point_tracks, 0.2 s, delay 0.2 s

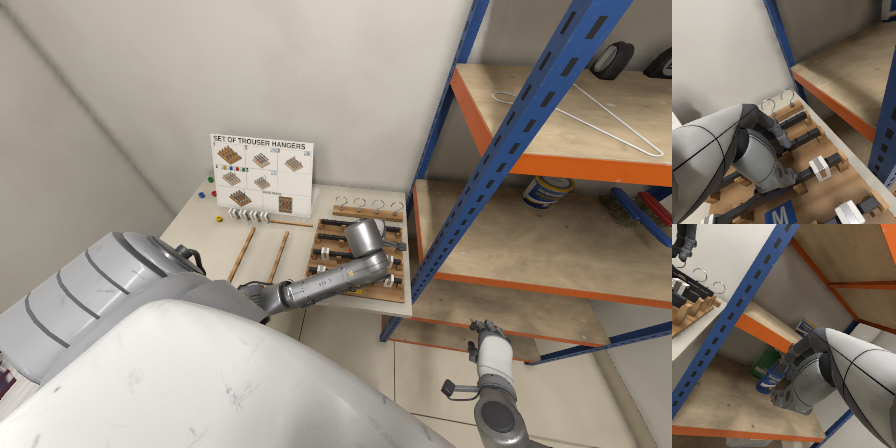R 372 305 617, 23 21 95, 41 -91 10, 26, tips 15 30 134, 25 71 135, 6 72 136, -11 72 131. L 140 72 744, 21 62 76, -17 78 -60, 32, tips 15 -27 134, 26 -74 135, 7 -75 136, -11 -43 70. Base. Head 33 51. Camera 1594, 0 -63 -78
0: (492.0, 350.7, 0.503)
1: (470.2, 344.4, 0.614)
2: (476.2, 328.2, 0.619)
3: (0.015, 0.030, 0.134)
4: (0.025, 0.071, 0.135)
5: (0.006, 0.072, 0.136)
6: (-0.011, 0.072, 0.131)
10: (375.5, 222.2, 0.653)
11: (377.7, 252.1, 0.728)
12: (378.7, 238.7, 0.759)
13: (0.015, -0.027, 0.134)
14: (0.026, -0.074, 0.135)
15: (0.007, -0.075, 0.136)
16: (-0.011, -0.043, 0.070)
base: (0.000, 0.000, 0.000)
head: (0.577, 0.888)

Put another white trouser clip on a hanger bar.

0: (491.5, 350.4, 0.503)
1: (469.9, 344.3, 0.614)
2: (475.9, 328.1, 0.619)
10: (345.6, 209.7, 0.674)
11: (349.1, 240.2, 0.750)
12: (351.0, 227.6, 0.782)
13: (0.014, -0.027, 0.134)
14: (0.026, -0.075, 0.135)
15: (0.007, -0.075, 0.135)
16: (-0.011, -0.043, 0.071)
